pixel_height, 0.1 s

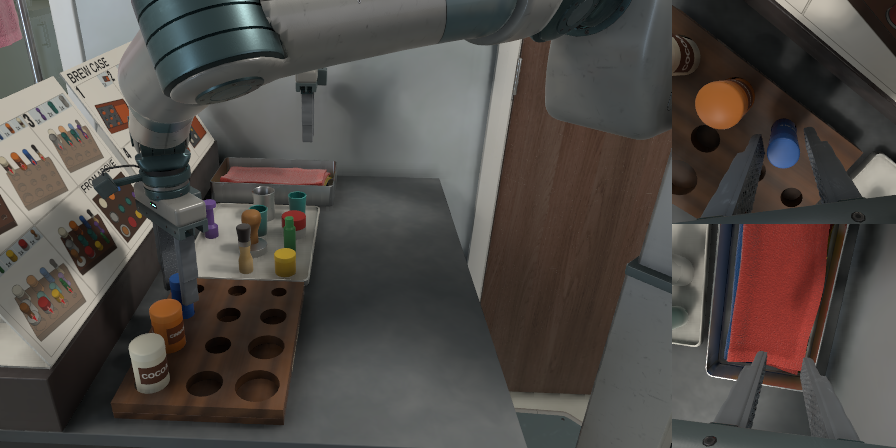R -62 428 1314, 0 100 0, 3 0 100, 39. L -237 493 732, 0 100 -1, -69 0 72, 46. Base. Camera 571, 1 46 89, 100 -1 0

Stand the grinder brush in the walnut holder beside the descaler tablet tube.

R307133143 L181263118500500500500 B500500500
